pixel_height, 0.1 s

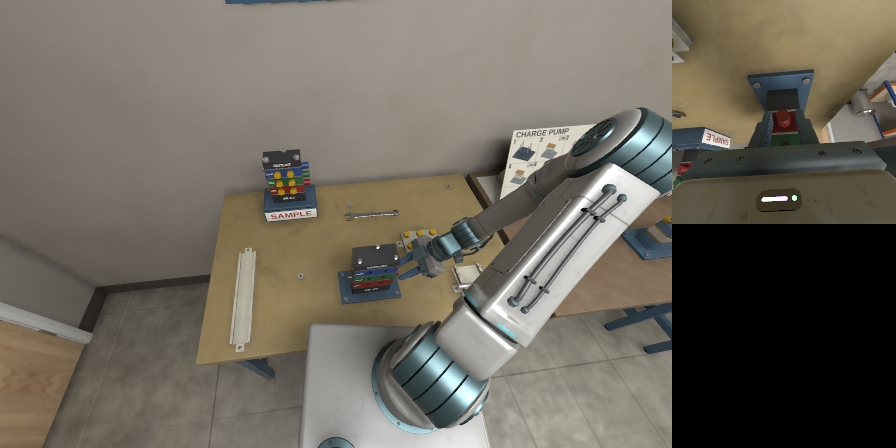R 198 724 359, -64 77 -8, 13 0 -99, 33. Base. Camera 808, 0 80 59, 100 0 0

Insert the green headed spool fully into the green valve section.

R418270087500500500505 B500500500
